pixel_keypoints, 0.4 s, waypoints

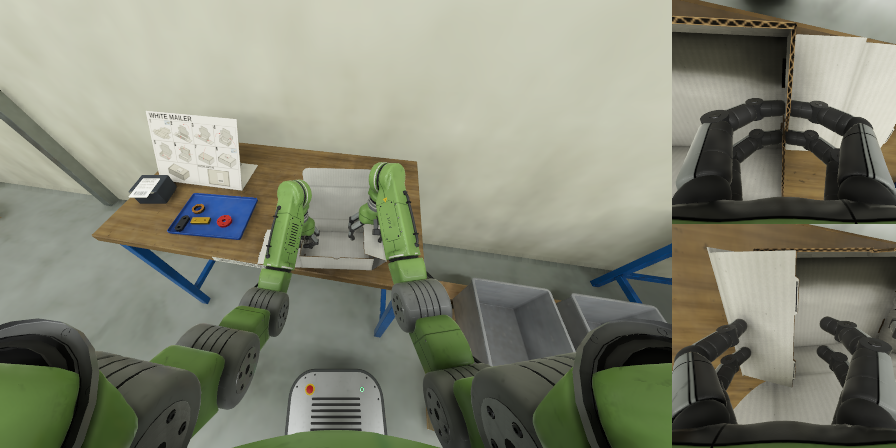R 105 35 775, -10 60 79, -99 -9 -6, 79, tips 18 -47 146, 18 47 147, -18 48 146, -18 -49 146. L -116 72 824, 0 61 79, -100 -2 2, 0, tips 18 9 129, 18 -5 129, -18 -7 130, -18 7 130. Base. Head 0 52. Camera 729, 0 -61 -79

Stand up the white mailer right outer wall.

R537481498543518500512512494t500500501i500501500m500500501r500503500 L464499500465529499470529499t500485489i500522483m500524482r499476482 B500500500
